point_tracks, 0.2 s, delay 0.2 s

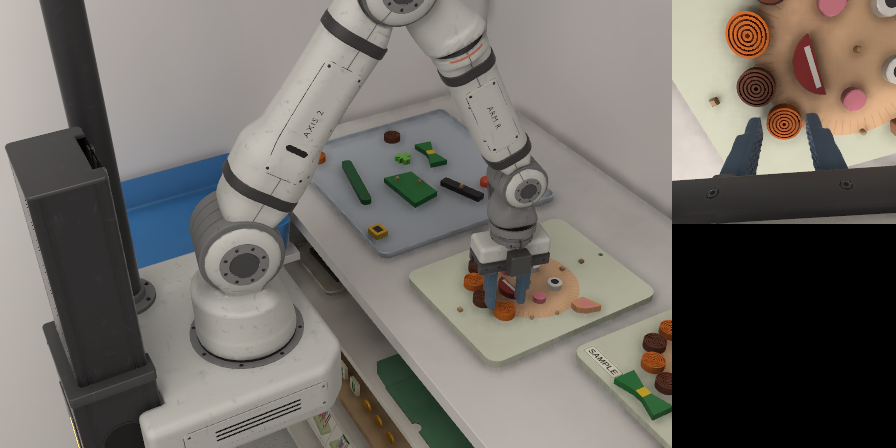R 266 115 1410, 3 81 58, 97 -16 16, 39. Base. Camera 1808, -3 -81 -58
0: (510.2, 234.7, 1.340)
1: (486.4, 299.3, 1.406)
2: (521.7, 293.0, 1.415)
base: (0.000, 0.000, 0.000)

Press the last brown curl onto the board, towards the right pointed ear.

0: (489.7, 197.5, 1.397)
1: (464.8, 260.4, 1.464)
2: (503.9, 255.8, 1.471)
